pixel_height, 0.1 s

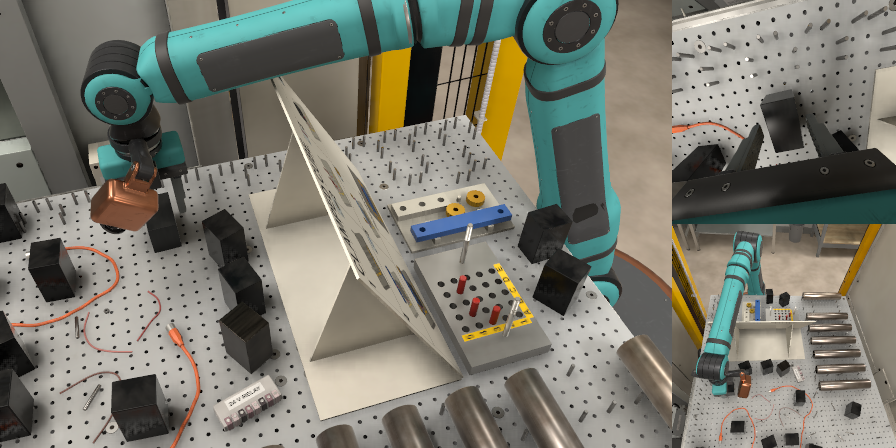R -269 671 671, 0 100 0, 94 0 34, 60. Base. Camera 726, 0 72 69, 100 0 0

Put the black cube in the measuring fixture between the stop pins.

R157208055500501501460 B500500500
